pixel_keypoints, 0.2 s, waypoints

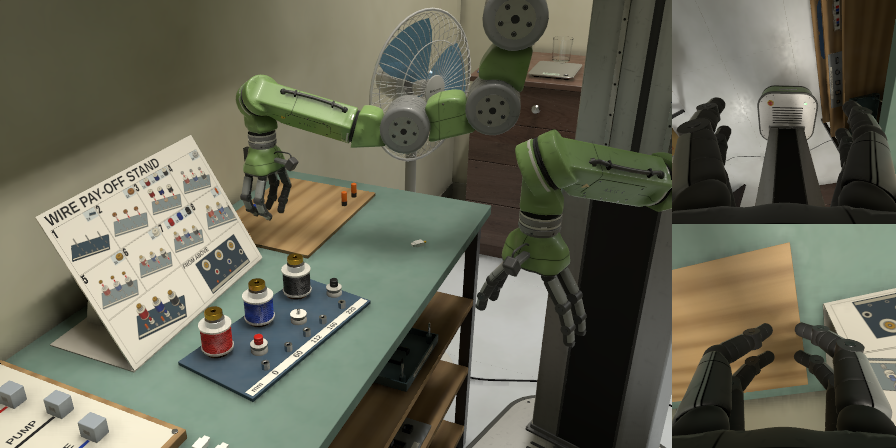R -149 -33 1553, 4 90 44, -59 38 -72, 24, tips 18 -20 147, 18 20 147, -18 20 146, -18 -20 147. L 300 140 1093, 3 89 45, -74 -28 61, 126, tips 18 74 147, 18 -74 147, -18 -74 147, -18 74 147. Base. Camera 748, -3 -89 -45

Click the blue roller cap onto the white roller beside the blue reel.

R422385562430453558420461562t500500500i500499500r500500500 L699532500650609500735660500 B501500500
